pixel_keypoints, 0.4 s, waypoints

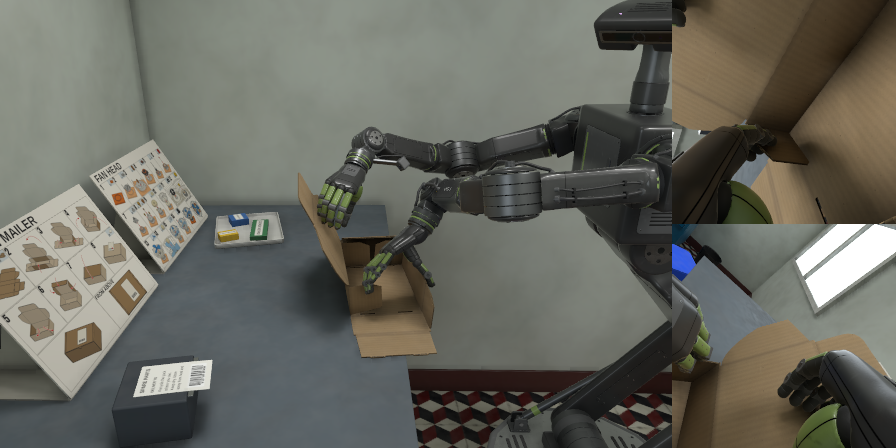R 10 -4 1206, -27 95 13, -28 5 -96, 55, tips 16 11 124, 21 82 125, 4 82 125, -13 83 122, -27 85 109. L 140 141 1150, 9 99 -7, 99 -8 12, 96, tips 16 25 117, 20 -118 117, 1 -120 118, -12 -117 115, -28 -114 95. Base. Camera 605, -2 -93 -36

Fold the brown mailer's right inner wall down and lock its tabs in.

R508437506498510504489513509t500500500i499500500m500500500r500499500l499499500 L557518504590594501539604504t500498500i488520505m522504499r500499500l500501501 B500500500
